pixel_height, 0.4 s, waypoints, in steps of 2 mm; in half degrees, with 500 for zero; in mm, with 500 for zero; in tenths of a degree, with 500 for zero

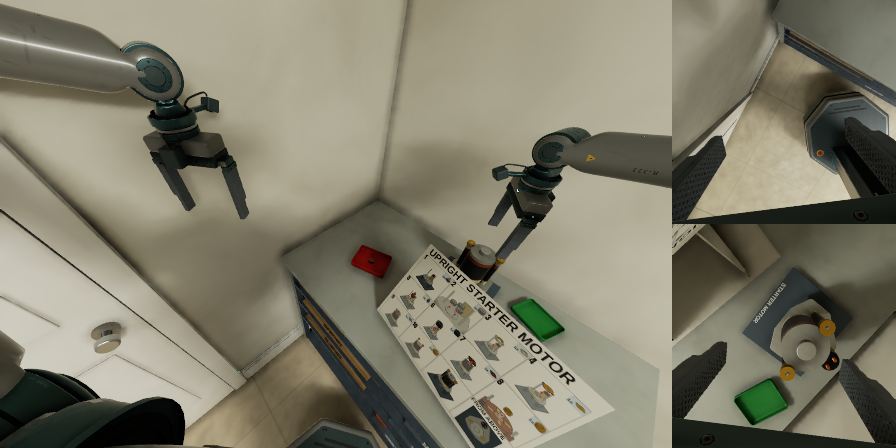R 453 452 436, 1 100 1, 33 -1 95, 120. L -274 319 399, 0 100 0, 98 0 -21, 128. Base. Camera 1608, 0 68 73, 100 0 0

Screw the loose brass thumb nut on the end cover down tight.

R508241586499500501500 L215207645500500500500 B500500501
